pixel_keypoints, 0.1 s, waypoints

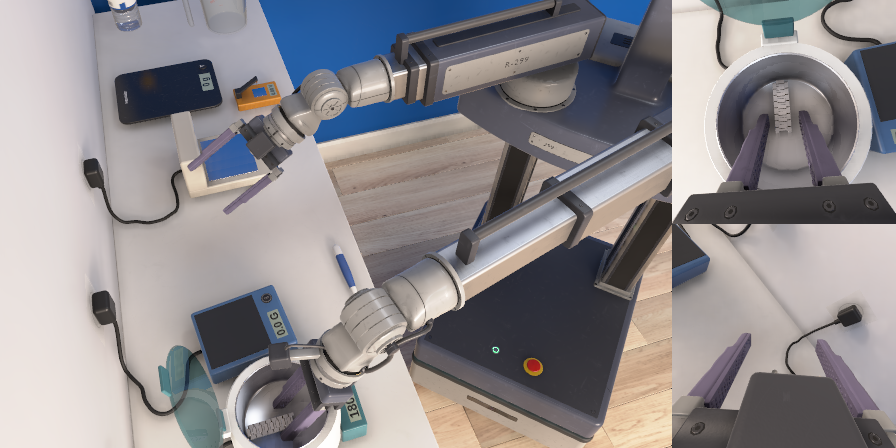R -203 -63 1007, -78 59 24, -62 -78 -11, 80. L -70 268 842, -47 65 59, -29 -75 59, 36. Camera 1681, -1 -62 -78

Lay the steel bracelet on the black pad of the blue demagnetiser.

R431375499396477500358407500 L489719500448775487451796513
